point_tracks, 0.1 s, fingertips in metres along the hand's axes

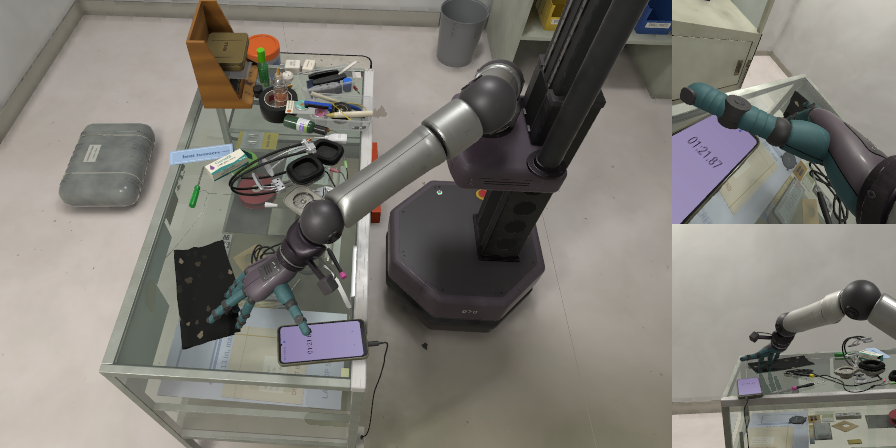R -133 171 954, -5 65 75, -92 26 -28, 96, tips 123 8 35, 21 106 124, 4 153 102, -12 102 121, -35 111 98. Camera 1631, 0 -58 -81
0: (263.0, 275.6, 0.863)
1: (295.1, 301.9, 0.970)
2: (237.6, 320.2, 0.938)
3 thumb: (0.123, 0.008, 0.035)
4 index: (0.021, 0.106, 0.124)
5 middle: (0.004, 0.153, 0.102)
6 ring: (-0.012, 0.102, 0.121)
7 little: (-0.035, 0.111, 0.098)

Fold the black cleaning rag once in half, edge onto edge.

0: (259.7, 277.5, 0.865)
1: (292.9, 303.3, 0.971)
2: (235.5, 321.9, 0.940)
3 thumb: (0.123, 0.008, 0.036)
4 index: (0.022, 0.106, 0.124)
6 ring: (-0.012, 0.101, 0.122)
